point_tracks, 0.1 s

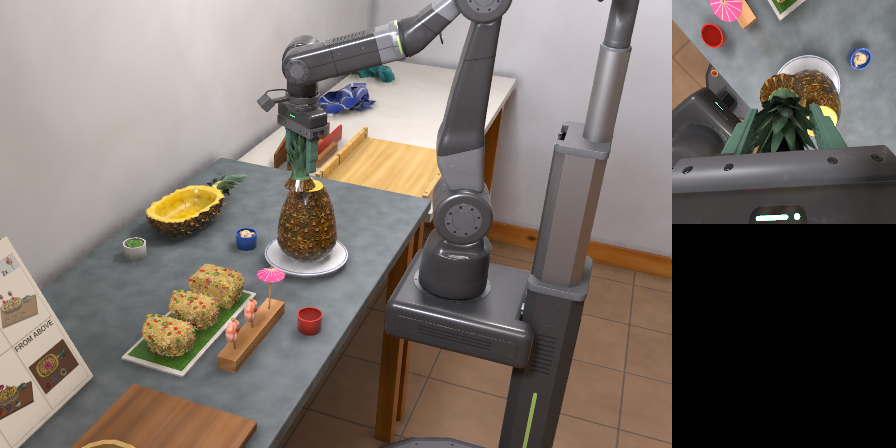R -73 -130 1661, -4 89 46, -63 -38 68, 56. Base. Camera 1807, 4 -88 -47
0: (301.4, 106.5, 1.606)
1: (311.4, 167.0, 1.635)
2: (289.6, 155.1, 1.687)
base: (0.000, 0.000, 0.000)

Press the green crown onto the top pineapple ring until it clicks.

0: (306.5, 100.3, 1.659)
1: (316.0, 158.8, 1.690)
2: (295.1, 147.6, 1.740)
